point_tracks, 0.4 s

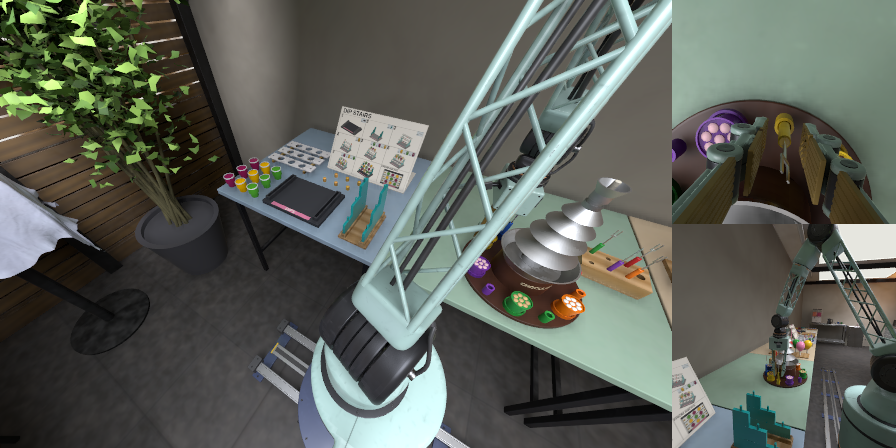R 481 44 759, 0 68 73, 43 -66 62, 36. Base. Camera 1443, 0 -68 -73
0: (498.8, 210.1, 0.671)
1: (479.4, 242.3, 0.742)
2: (480.1, 230.5, 0.777)
base: (0.000, 0.000, 0.000)

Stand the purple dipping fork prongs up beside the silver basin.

0: (506.8, 200.0, 0.642)
1: (485.9, 234.5, 0.712)
2: (486.1, 222.6, 0.747)
